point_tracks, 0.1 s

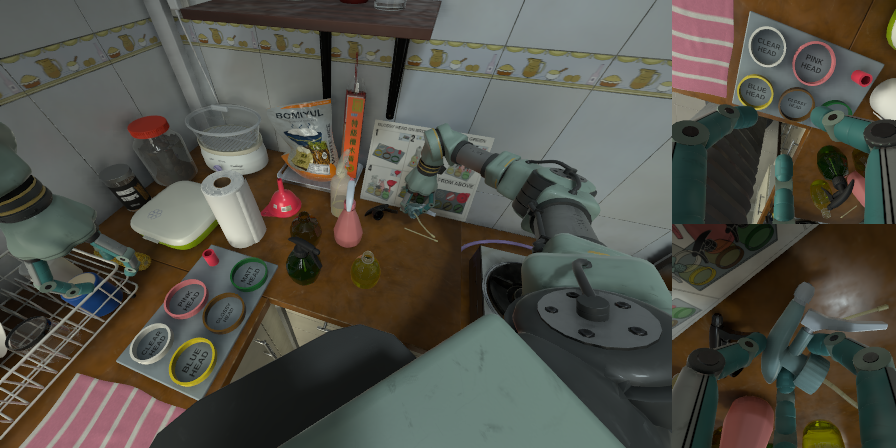R 241 -56 828, -9 64 77, 13 77 -62, 34, tips 0 -26 151, 26 17 148, -15 11 147. L -384 76 428, 0 65 76, -50 -66 57, 54, tips 0 35 146, 30 -17 147, -30 -17 147. Base. Head -27 49. Camera 672, 0 -66 -75
0: (422.2, 177.1, 0.736)
1: (406.5, 199.7, 0.845)
2: (411.7, 211.9, 0.811)
3: (0.000, -0.026, 0.151)
4: (0.026, 0.017, 0.148)
5: (-0.015, 0.011, 0.147)
10: (44.5, 221.0, 0.337)
11: (106.5, 252.2, 0.449)
12: (106.1, 285.6, 0.407)
13: (0.000, 0.035, 0.146)
14: (0.030, -0.017, 0.147)
15: (-0.030, -0.017, 0.147)
base: (0.000, 0.000, 0.000)
head: (-0.479, 0.850)

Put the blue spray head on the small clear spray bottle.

0: (418.4, 167.6, 0.684)
1: (403.0, 194.8, 0.788)
2: (406.8, 204.0, 0.764)
3: (0.000, -0.022, 0.150)
4: (0.023, 0.015, 0.147)
5: (-0.012, 0.007, 0.146)
10: (44.3, 221.1, 0.337)
11: (106.4, 252.2, 0.449)
12: (105.9, 285.8, 0.407)
14: (0.030, -0.018, 0.147)
15: (-0.030, -0.018, 0.147)
head: (-0.476, 0.850)
